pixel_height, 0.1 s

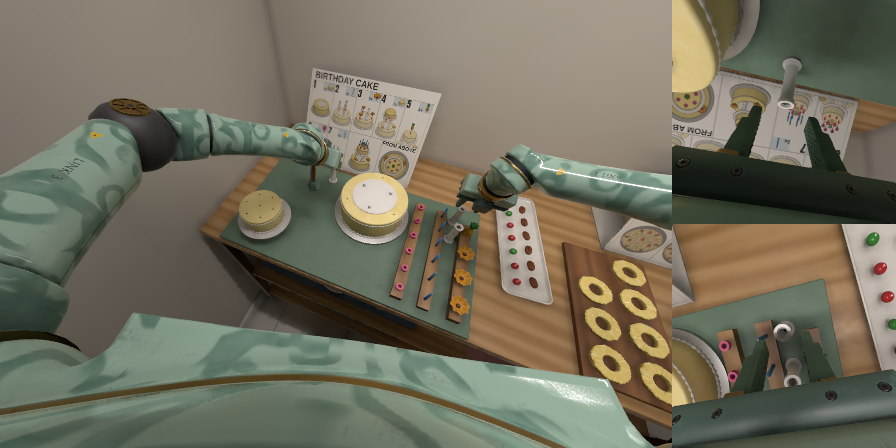R 366 493 375, 13 94 32, 92 1 -40, 38. L -19 490 544, 25 77 59, -92 0 39, 50. Base. Camera 615, 0 84 54, 100 0 0

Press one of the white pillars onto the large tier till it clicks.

R468205120500500500500 L329161125 B500500500
